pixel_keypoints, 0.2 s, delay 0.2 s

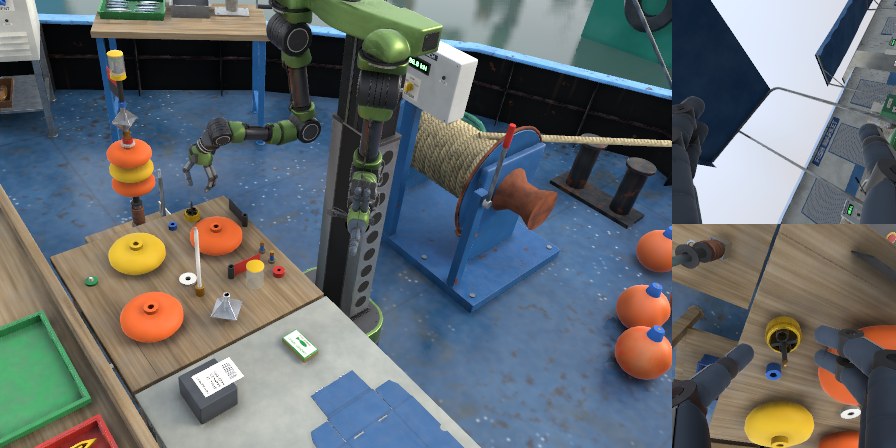R -499 -143 2115, -15 87 46, 93 28 -23, 52, tips 0 -35 145, 12 34 146, -12 34 147. L 54 -7 1421, -5 4 -100, -16 99 5, 126, tips 0 75 145, 12 -74 147, -12 -74 147. Base. Camera 2178, 10 -77 -63

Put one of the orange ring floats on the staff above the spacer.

R374417443363459449384467448t500500500i500500500m500500500 L521492500516538500525450500 B500500500
